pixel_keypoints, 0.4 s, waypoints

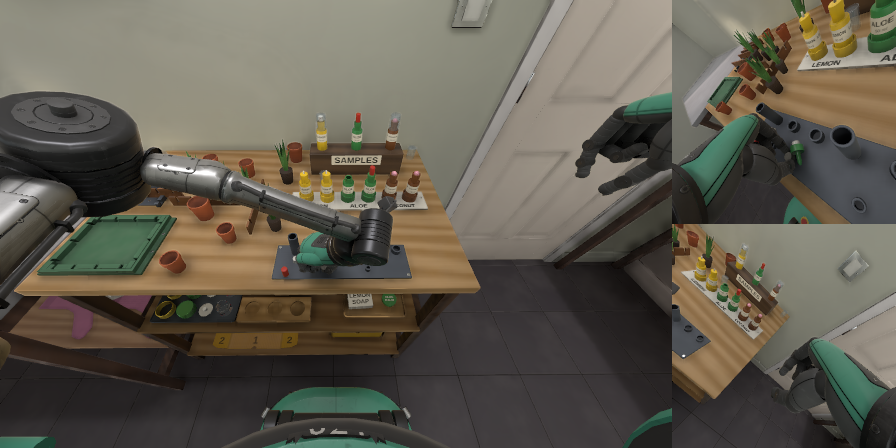R 370 -67 316, 0 66 75, -18 -74 65, 10, tips 15 29 125, 15 65 125, 6 43 74, -10 40 66, -21 39 59. L -27 95 505, 0 66 75, 83 41 -37, 2, tips 15 -34 125, 16 -59 125, 6 -44 73, -10 -40 65, -21 -40 59. Base. Head 0 42. Camera 464, 0 -66 -75

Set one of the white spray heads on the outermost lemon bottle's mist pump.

R858282501768436506751420496t500500500i500499500m501500499r500499500l500500500 L477471440485534453479529449t501492499i501507499m500500495r500500496l501500497 B500500500
